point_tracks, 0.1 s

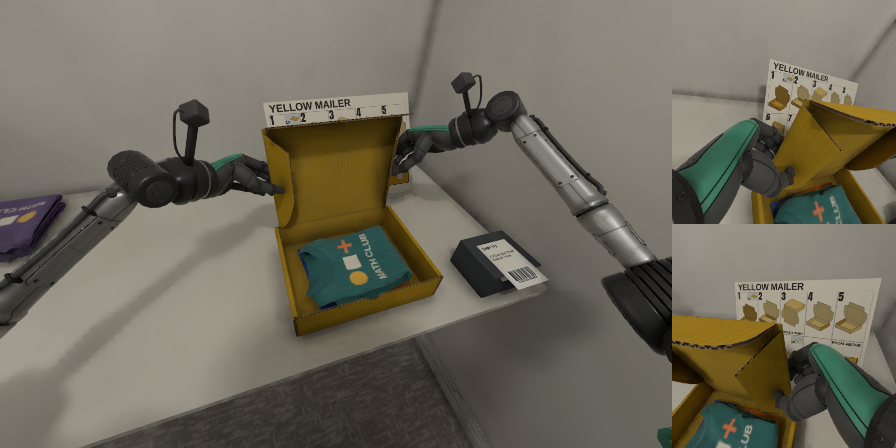R 127 -126 559, -64 69 33, -30 -62 73, 20, tips 14 34 121, 21 68 124, 4 70 124, -12 73 122, -28 74 109. L -116 -77 495, 77 28 56, 30 62 -73, 23, tips 15 -32 122, 21 -70 124, 4 -71 124, -12 -72 122, -27 -74 110. Base. Head -9 34. Camera 477, 2 -73 -68
0: (432.7, 122.8, 0.519)
1: (395.9, 171.2, 0.544)
2: (387.6, 163.1, 0.573)
3: (0.014, 0.034, 0.121)
4: (0.021, 0.068, 0.124)
5: (0.004, 0.070, 0.124)
6: (-0.012, 0.073, 0.122)
7: (-0.028, 0.074, 0.109)
10: (213.5, 158.4, 0.427)
11: (278.3, 190.0, 0.479)
12: (275.4, 179.1, 0.511)
13: (0.015, -0.032, 0.122)
14: (0.021, -0.070, 0.124)
15: (0.004, -0.071, 0.124)
16: (-0.012, -0.072, 0.122)
17: (-0.027, -0.074, 0.110)
base: (0.000, 0.000, 0.000)
head: (-0.149, 0.601)

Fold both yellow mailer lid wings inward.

0: (429.6, 123.3, 0.518)
1: (390.9, 169.8, 0.550)
2: (386.4, 165.3, 0.566)
3: (0.016, 0.039, 0.120)
4: (0.020, 0.062, 0.123)
5: (0.004, 0.067, 0.124)
6: (-0.012, 0.066, 0.122)
7: (-0.028, 0.067, 0.109)
10: (218.7, 158.0, 0.429)
11: (282.4, 188.6, 0.484)
12: (279.8, 179.6, 0.510)
13: (0.016, -0.036, 0.122)
14: (0.021, -0.064, 0.124)
15: (0.004, -0.067, 0.124)
16: (-0.012, -0.067, 0.122)
17: (-0.027, -0.069, 0.110)
